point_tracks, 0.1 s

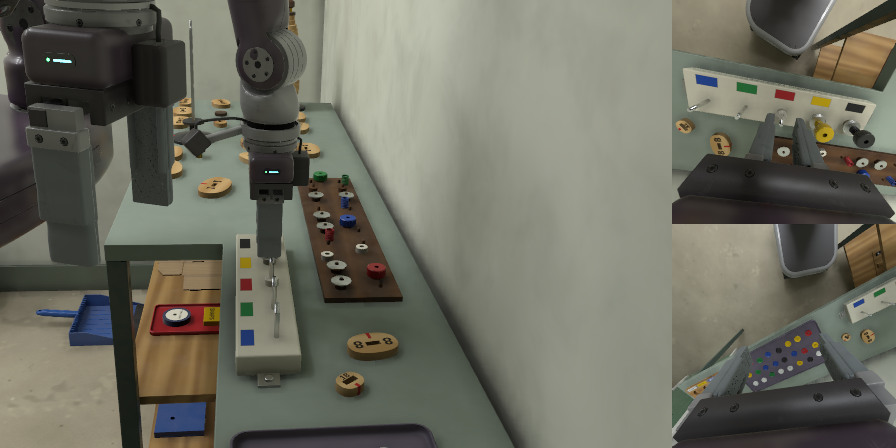R -145 -8 455, -6 92 39, 20 -37 91, 94. L -84 21 854, -5 92 39, -13 -40 91, 27. Base. Camera 442, 5 -92 -39
0: (102.3, 25.6, 0.408)
1: (68.8, 246.3, 0.404)
2: (154.2, 184.1, 0.507)
10: (269.3, 147.5, 0.807)
11: (266.9, 232.2, 0.876)
12: (268.5, 248.0, 0.833)
base: (0.000, 0.000, 0.000)

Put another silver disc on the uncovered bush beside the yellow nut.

0: (102.4, 25.5, 0.408)
1: (68.9, 246.2, 0.404)
2: (154.2, 184.0, 0.507)
10: (275.6, 108.7, 0.817)
11: (272.1, 193.9, 0.890)
12: (274.4, 210.8, 0.838)
